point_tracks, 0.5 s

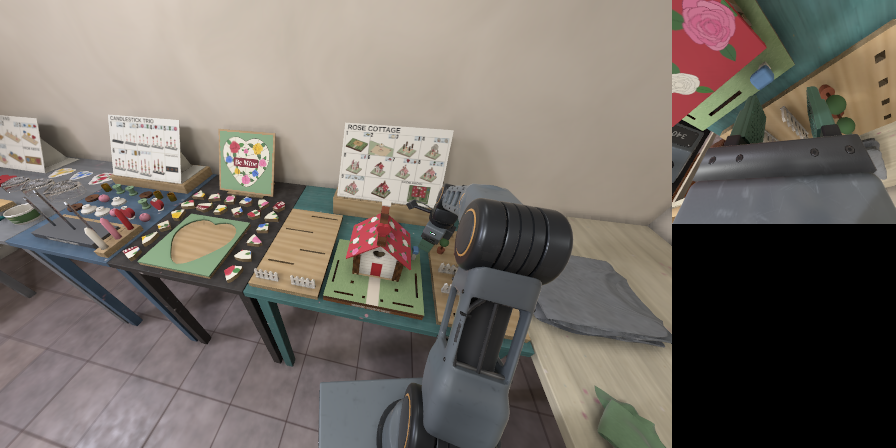R 306 56 741, -4 66 75, 60 -59 55, 52. Base. Camera 630, 0 -75 -66
0: (442.1, 215.2, 0.651)
1: (423.3, 247.0, 0.722)
2: (431.4, 233.3, 0.761)
base: (0.000, 0.000, 0.000)

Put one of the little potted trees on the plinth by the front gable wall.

0: (454.6, 219.4, 0.641)
1: (428.4, 242.6, 0.735)
2: (446.4, 235.3, 0.750)
